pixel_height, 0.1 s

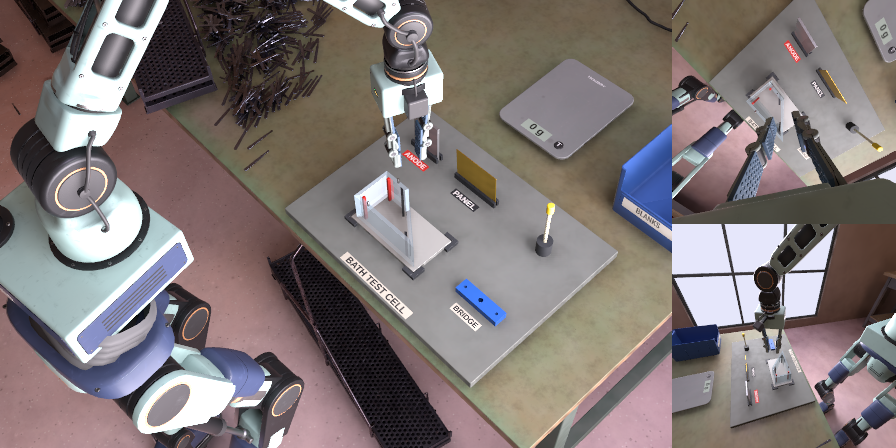R 16 1078 882, -1 100 -2, 95 1 31, 30. Camera 1290, -8 82 57, 100 9 0

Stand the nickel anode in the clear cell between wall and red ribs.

R415130196500481499500
